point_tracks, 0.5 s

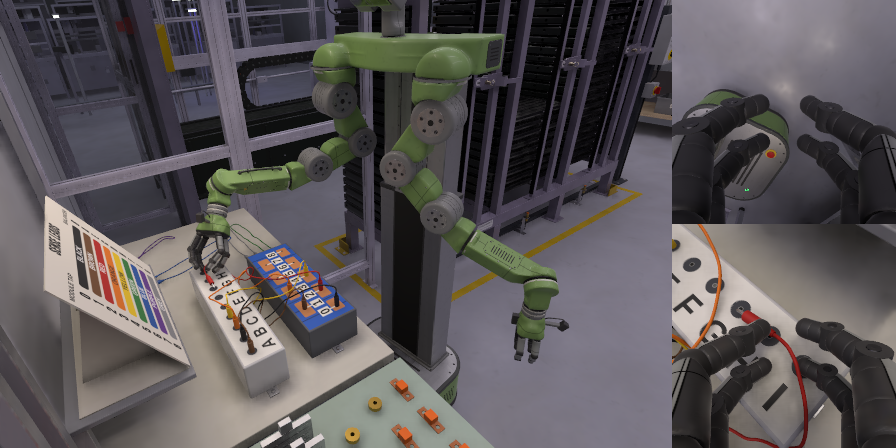R -372 121 1133, -12 96 -26, -97 -6 21, 19, tips 19 -18 147, 18 17 146, -18 18 146, -18 -19 147. L 545 373 1149, 6 87 48, -35 47 -81, 24, tips 18 20 146, 18 -20 147, -18 -20 147, -18 20 147. Base. Camera 1586, -6 -87 -49
0: (213.2, 225.2, 1.165)
1: (211.1, 266.0, 1.129)
2: (198.7, 264.8, 1.138)
3: (0.019, -0.018, 0.147)
4: (0.018, 0.017, 0.146)
5: (-0.018, 0.018, 0.146)
6: (-0.018, -0.019, 0.147)
10: (530.2, 320.2, 1.091)
11: (523.2, 357.0, 1.132)
12: (522.8, 346.0, 1.167)
13: (0.018, 0.020, 0.146)
14: (0.018, -0.020, 0.147)
15: (-0.018, -0.020, 0.147)
16: (-0.018, 0.020, 0.147)
base: (0.000, 0.000, 0.000)

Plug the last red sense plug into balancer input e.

0: (197.5, 224.0, 1.116)
1: (212.5, 264.3, 1.129)
2: (198.2, 266.9, 1.122)
4: (0.018, 0.018, 0.146)
6: (-0.018, -0.018, 0.146)
10: (530.1, 320.3, 1.091)
11: (523.1, 357.1, 1.132)
12: (522.7, 346.1, 1.167)
16: (-0.018, 0.019, 0.147)
